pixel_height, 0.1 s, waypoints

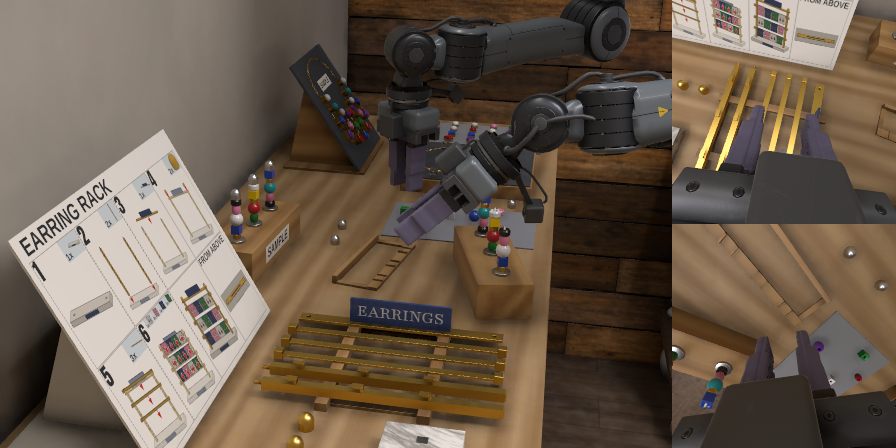R 119 524 1543, 1 100 0, -62 1 78, 26. L 98 469 1197, -74 67 2, 12 10 99, 40. Base. Camera 655, 0 36 93, 100 -1 0

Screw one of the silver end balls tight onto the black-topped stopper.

R378190105500476501500 L436244156501508506500 B500500500
